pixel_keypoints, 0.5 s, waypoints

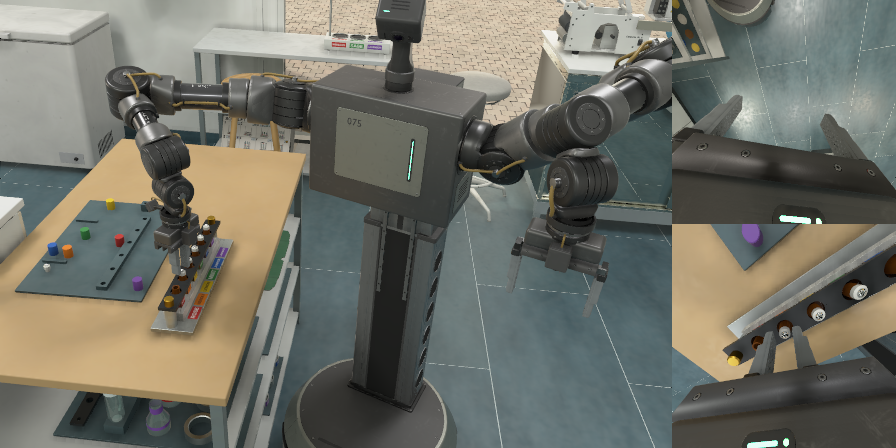R -370 99 1485, -5 85 52, 41 -46 79, 25. L 341 115 998, -5 85 52, 89 28 -37, 110. Base. Camera 990, 4 -85 -52

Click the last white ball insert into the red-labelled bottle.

R270481527270552525285536528 L728511500 B500500500
